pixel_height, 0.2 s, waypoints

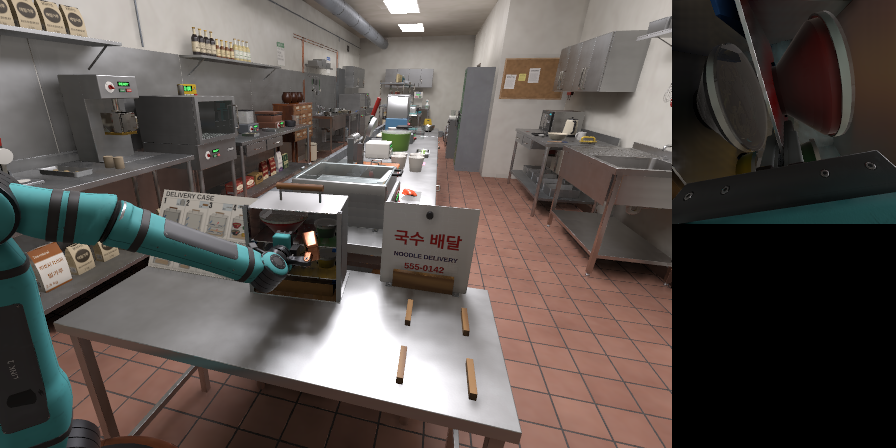R -133 443 1004, 18 1 98, 0 -100 1, 3. Base. Camera 634, 0 36 93, 100 -1 0

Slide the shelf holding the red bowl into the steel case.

R293236193502500500497
